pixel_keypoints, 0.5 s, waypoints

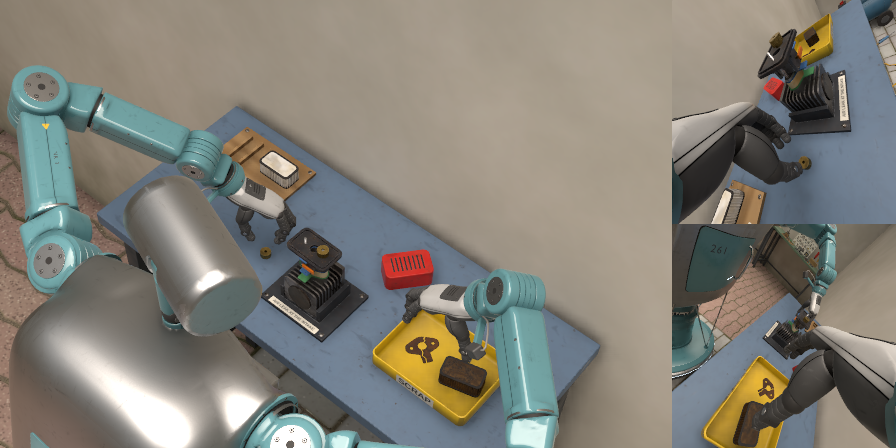R 161 176 1780, -2 62 78, -76 -52 40, 96, tips 15 -11 123, 21 104 124, 4 104 125. L -130 22 2049, -1 63 78, -100 -3 1, 34, tips 15 -22 124, 21 -71 125, 4 -71 125. Base. Camera 1680, 1 -63 -78

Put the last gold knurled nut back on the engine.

R607599500t500500500i500500500m500500500 L426467512416529512442530512t500498500i500500500m500501500 B500500500
